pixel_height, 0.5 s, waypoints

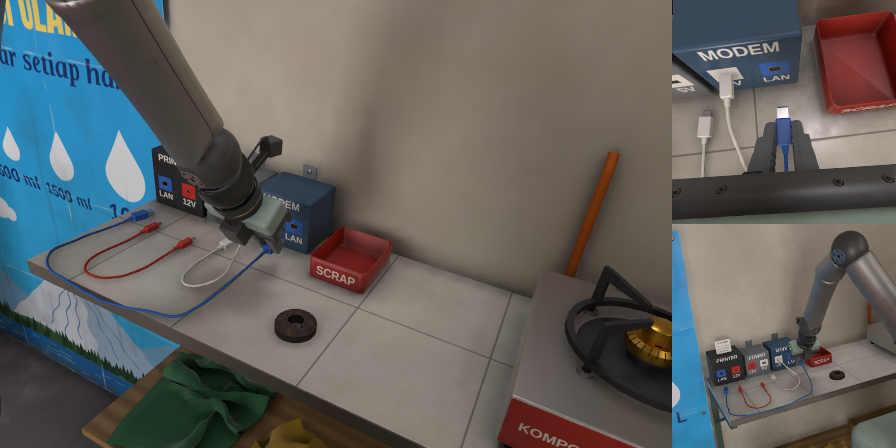R -71 407 667, 29 82 50, 87 0 -49, 15. Camera 464, 4 48 88, 100 -8 0

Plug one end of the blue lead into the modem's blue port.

R280230060501495500485
